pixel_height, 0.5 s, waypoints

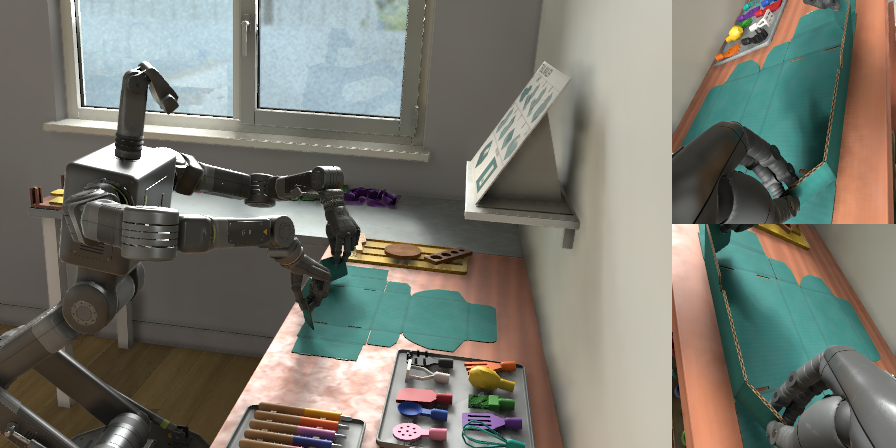R -35 666 1479, 0 100 0, 82 0 58, 0, tips 15 37 124, 24 53 126, 5 49 123, -10 40 61, -21 40 55. L 32 666 1778, 1 100 1, -46 0 89, 0, tips 14 -39 124, 23 -54 125, 5 -51 123, -10 -40 60, -21 -40 54. Base. Camera 731, 1 30 95, 100 -4 0

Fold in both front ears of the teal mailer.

R315303064500426499500t502514495i498490496m500498499r500500497l500501497 L331266064500566501500t503484494i499506498m500505497r500499497l500499497 B500500500
